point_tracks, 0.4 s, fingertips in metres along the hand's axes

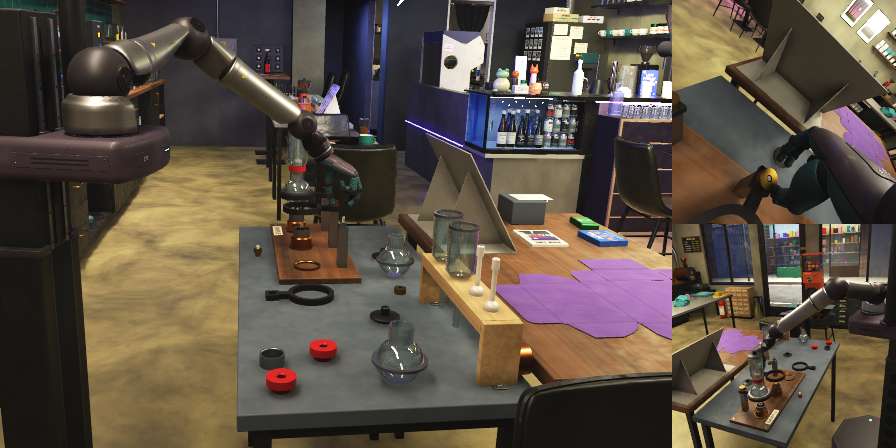R 15 -62 1766, -3 97 26, 98 -2 21, 31, tips 13 23 124, 23 69 125, 6 69 125, -10 40 66, -21 39 60. Base. Camera 544, 3 -97 -26
0: (342.0, 156.2, 1.735)
1: (331.2, 200.2, 1.760)
2: (349.6, 199.9, 1.771)
3 thumb: (0.013, 0.023, 0.124)
4 index: (0.023, 0.069, 0.125)
5 middle: (0.006, 0.069, 0.125)
6 ring: (-0.010, 0.040, 0.066)
7 little: (-0.021, 0.039, 0.060)
base: (0.000, 0.000, 0.000)

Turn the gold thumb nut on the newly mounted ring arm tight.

0: (326.5, 153.8, 1.766)
1: (316.3, 197.0, 1.792)
2: (334.3, 196.7, 1.803)
3 thumb: (0.017, 0.025, 0.124)
4 index: (0.023, 0.071, 0.125)
5 middle: (0.006, 0.070, 0.125)
base: (0.000, 0.000, 0.001)
